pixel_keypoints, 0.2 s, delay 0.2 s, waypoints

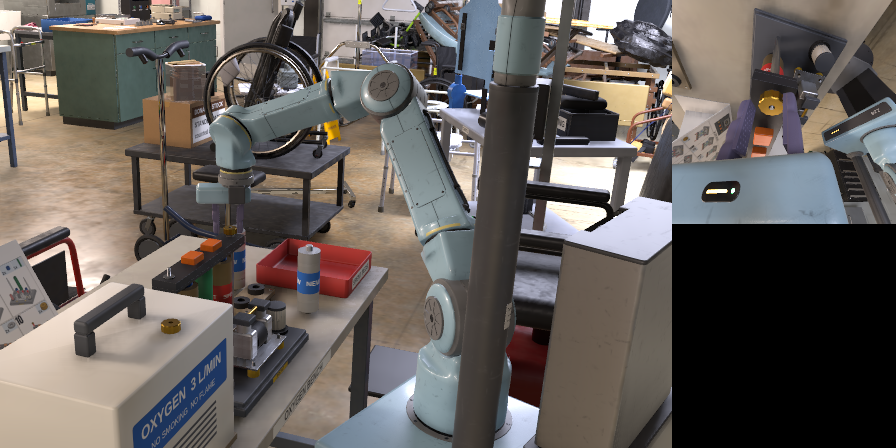R -200 5 1484, -3 95 32, 99 -2 16, 34. Base. Camera 735, 4 -95 -32

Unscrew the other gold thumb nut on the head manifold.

R401418493390500505411509481 B500501500
